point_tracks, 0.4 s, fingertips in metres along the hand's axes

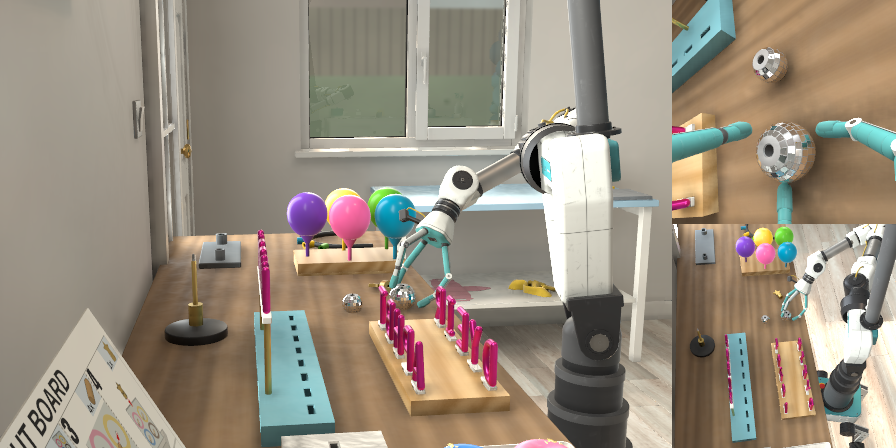R 144 150 1678, -47 81 -35, 51 57 65, 71, tips 0 -42 199, 37 21 199, -36 21 199. Base. Camera 493, 0 -98 -19
0: (426.1, 247.1, 1.720)
1: (392.4, 282.2, 1.648)
2: (411.6, 304.0, 1.707)
3 thumb: (0.000, -0.042, 0.199)
4 index: (0.037, 0.021, 0.199)
5 middle: (-0.036, 0.021, 0.199)
base: (0.000, 0.000, 0.000)

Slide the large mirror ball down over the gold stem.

0: (426.0, 247.2, 1.720)
1: (394.8, 285.1, 1.656)
2: (409.1, 301.3, 1.699)
3 thumb: (0.000, -0.031, 0.199)
4 index: (0.027, 0.015, 0.199)
5 middle: (-0.026, 0.015, 0.199)
